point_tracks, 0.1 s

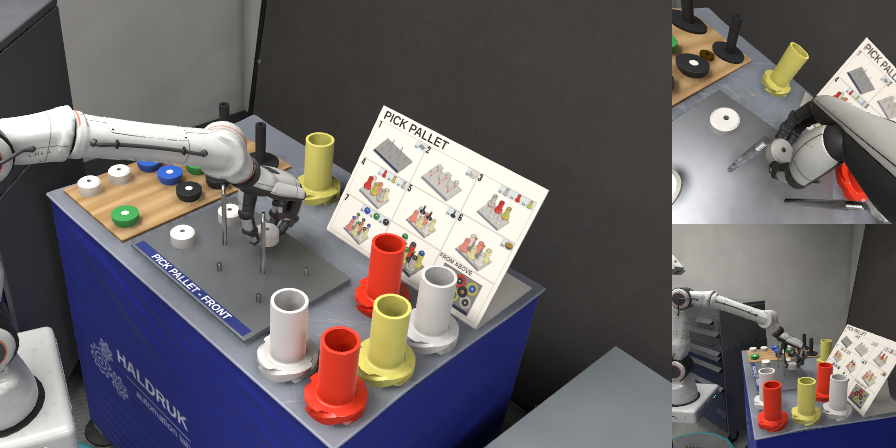R -145 12 1661, -7 80 59, 69 -39 61, 42, tips 22 34 176, 35 97 178, 9 98 177, -14 61 80, -31 59 72. Base. Camera 1053, 6 -81 -59
0: (266.7, 181.0, 1.590)
1: (254.6, 234.7, 1.642)
2: (276.6, 223.0, 1.680)
3: (0.022, 0.034, 0.176)
4: (0.035, 0.097, 0.178)
5: (0.009, 0.098, 0.177)
6: (-0.014, 0.061, 0.080)
7: (-0.031, 0.059, 0.072)
base: (0.000, 0.000, 0.000)

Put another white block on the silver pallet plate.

0: (266.7, 183.5, 1.594)
1: (257.2, 235.6, 1.650)
2: (274.1, 226.6, 1.679)
3: (0.024, 0.068, 0.166)
4: (0.032, 0.079, 0.174)
5: (0.008, 0.082, 0.172)
6: (-0.015, 0.062, 0.079)
7: (-0.030, 0.059, 0.072)
